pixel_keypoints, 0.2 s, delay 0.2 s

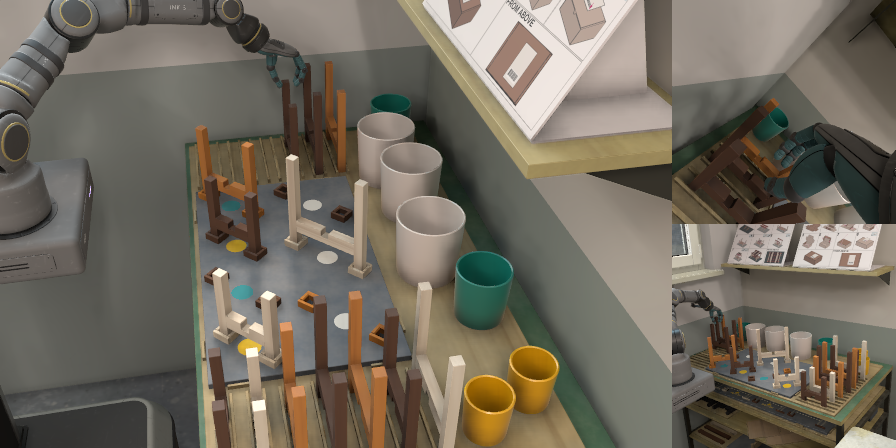R -107 -316 1654, 10 79 61, 98 -20 9, 23, tips 13 21 105, 20 57 105, 5 57 105. Base. Camera 929, -1 -81 -59

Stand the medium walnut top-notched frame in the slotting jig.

R444240517t500500500i500500500m500500500 B500500500
